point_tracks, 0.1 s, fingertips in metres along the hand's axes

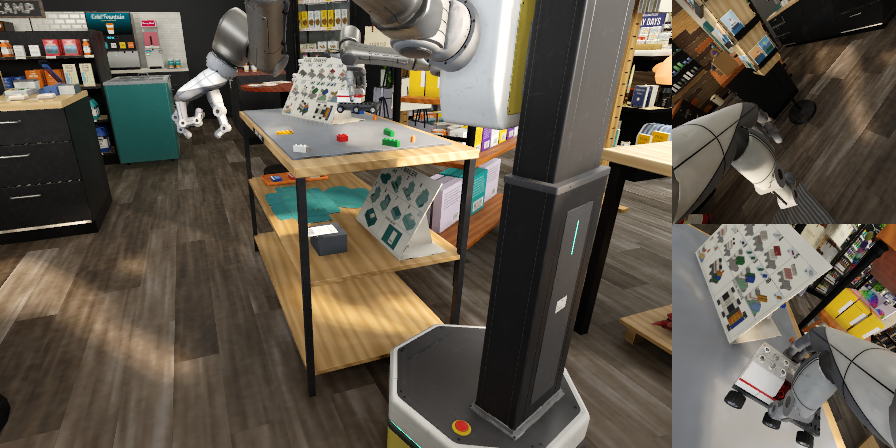R 70 -499 1686, 2 92 38, 29 -37 88, 57, tips 12 12 134, 25 86 135, 7 86 134, -11 87 131. L -294 -195 951, 2 92 38, 100 0 -5, 33, tips 14 -17 124, 16 -84 125, 7 -47 80, -11 -44 71. Base. Camera 1167, -2 -92 -38
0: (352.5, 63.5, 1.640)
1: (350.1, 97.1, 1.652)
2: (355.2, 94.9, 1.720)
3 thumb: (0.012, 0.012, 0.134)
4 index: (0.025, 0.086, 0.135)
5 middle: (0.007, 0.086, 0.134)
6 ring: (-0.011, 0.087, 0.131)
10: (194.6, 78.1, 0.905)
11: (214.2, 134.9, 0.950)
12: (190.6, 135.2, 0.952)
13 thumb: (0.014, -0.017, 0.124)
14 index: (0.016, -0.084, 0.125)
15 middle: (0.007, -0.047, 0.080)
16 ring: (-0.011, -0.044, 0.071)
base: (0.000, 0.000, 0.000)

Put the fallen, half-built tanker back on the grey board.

0: (352.5, 63.3, 1.639)
1: (350.6, 96.7, 1.658)
2: (354.7, 94.9, 1.713)
3 thumb: (0.012, 0.048, 0.126)
4 index: (0.023, 0.066, 0.132)
5 middle: (0.007, 0.074, 0.131)
6 ring: (-0.011, 0.083, 0.131)
10: (194.5, 78.1, 0.905)
11: (214.1, 135.0, 0.949)
12: (190.6, 135.3, 0.952)
13 thumb: (0.014, -0.016, 0.124)
base: (0.004, 0.008, -0.003)
